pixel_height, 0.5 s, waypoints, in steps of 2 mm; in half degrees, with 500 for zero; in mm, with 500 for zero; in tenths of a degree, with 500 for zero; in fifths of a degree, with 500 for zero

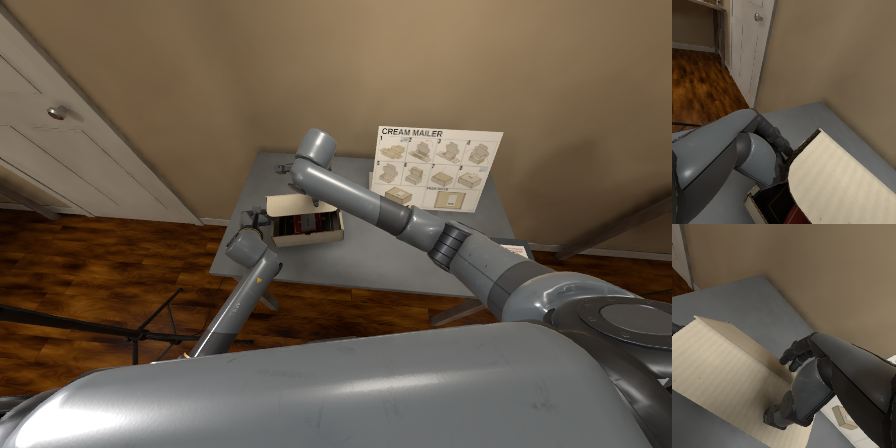R -64 538 448, 2 98 -22, -11 22 97, 67, tips 16 5 124, 27 88 125, 6 88 125, -16 85 121. L -221 608 414, 45 61 66, 89 -20 -41, 11, tips 17 -29 125, 24 -57 126, 6 -56 125, -13 -50 121. Base. Head -6 58. Camera 1524, 0 85 53, 100 0 0

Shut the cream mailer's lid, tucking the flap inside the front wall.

R314193492499500500473t501517499i500488499m500491499r500497500 L261228452500500500514t500504498i501491498m500489499r498485500 B500500500
